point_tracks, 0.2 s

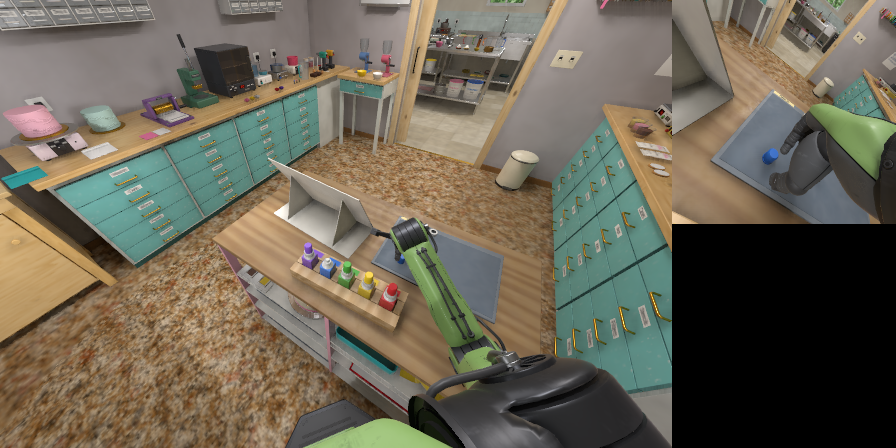R 210 94 733, 0 70 71, 51 -61 61, 18, tips 15 24 124, 16 69 125, 6 44 74, -10 40 66. Base. Head -17 46. Camera 709, 0 -70 -72
0: (407.9, 226.2, 0.648)
1: (397.3, 255.6, 0.722)
2: (401.1, 247.7, 0.745)
3: (0.015, 0.024, 0.124)
4: (0.016, 0.069, 0.125)
5: (0.006, 0.044, 0.074)
6: (-0.010, 0.040, 0.066)
base: (0.000, 0.000, 0.000)
head: (-0.301, 0.801)

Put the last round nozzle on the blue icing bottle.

0: (419.5, 227.9, 0.673)
1: (407.5, 255.3, 0.749)
2: (412.1, 249.0, 0.768)
3: (0.016, 0.027, 0.124)
4: (0.016, 0.066, 0.125)
6: (-0.010, 0.040, 0.065)
